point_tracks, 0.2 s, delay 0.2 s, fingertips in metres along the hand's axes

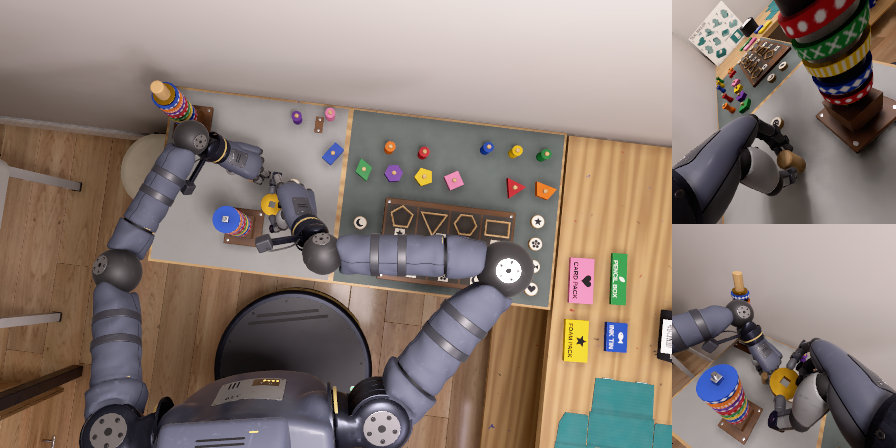R -133 -39 1212, -49 7 87, -2 -100 7, 25, tips 16 19 107, 16 75 107, 7 45 63, -10 42 56, -22 42 51. L -206 -119 1427, 0 7 100, -95 -31 2, 20, tips 15 -28 124, 24 -63 125, 6 -63 125, -10 -42 56, -22 -42 51. Base. Camera 1458, 0 -7 -100
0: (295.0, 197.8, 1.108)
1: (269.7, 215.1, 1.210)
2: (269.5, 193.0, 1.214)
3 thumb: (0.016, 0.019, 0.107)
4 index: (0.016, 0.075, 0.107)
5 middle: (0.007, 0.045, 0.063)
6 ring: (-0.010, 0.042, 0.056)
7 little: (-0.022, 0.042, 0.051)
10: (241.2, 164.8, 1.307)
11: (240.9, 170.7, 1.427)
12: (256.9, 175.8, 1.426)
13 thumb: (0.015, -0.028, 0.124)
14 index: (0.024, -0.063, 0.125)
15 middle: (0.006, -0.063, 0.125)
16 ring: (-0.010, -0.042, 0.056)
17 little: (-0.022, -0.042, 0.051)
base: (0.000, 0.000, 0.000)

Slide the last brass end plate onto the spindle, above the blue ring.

0: (250.1, 205.3, 1.080)
1: (229.5, 223.5, 1.183)
2: (226.8, 208.6, 1.185)
3 thumb: (0.016, 0.027, 0.105)
4 index: (0.017, 0.066, 0.105)
6 ring: (-0.011, 0.042, 0.056)
7 little: (-0.021, 0.041, 0.051)
10: (241.0, 164.9, 1.307)
11: (243.7, 171.7, 1.427)
12: (253.9, 175.0, 1.426)
13 thumb: (0.016, -0.043, 0.121)
14 index: (0.022, -0.054, 0.122)
15 middle: (0.006, -0.055, 0.122)
16 ring: (-0.010, -0.043, 0.056)
